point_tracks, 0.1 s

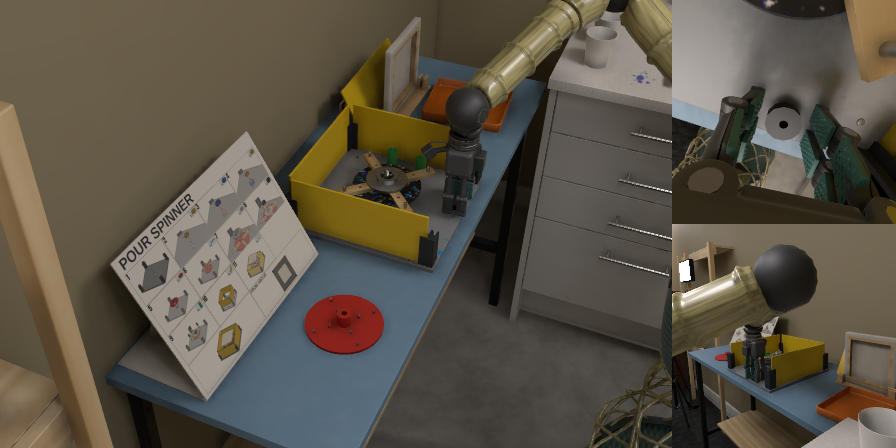R 264 -54 1859, 1 77 64, 33 -61 72, 50. Base. Camera 1173, -1 -77 -64
0: (461.3, 152.9, 1.782)
1: (452.8, 207.6, 1.834)
2: (460.2, 188.7, 1.884)
base: (0.000, 0.000, 0.000)

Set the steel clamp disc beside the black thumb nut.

0: (461.2, 143.9, 1.767)
1: (452.7, 199.3, 1.819)
2: (460.1, 180.4, 1.870)
